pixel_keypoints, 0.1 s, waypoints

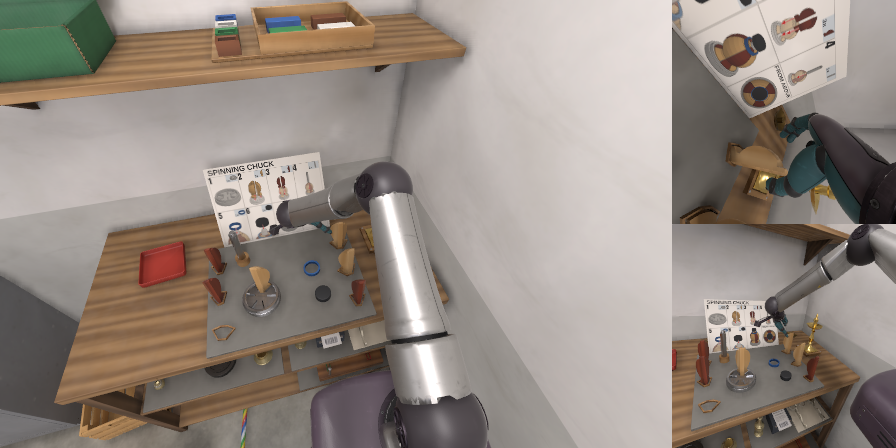R -30 -7 1008, 59 47 66, -14 -74 65, 65, tips 15 7 125, 23 87 126, 7 87 126, -10 40 66, -21 39 59. Camera 912, 0 -66 -75

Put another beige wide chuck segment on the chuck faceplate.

R471472516496511510493481516t500500500i500500500m500501500r500500500l500500500
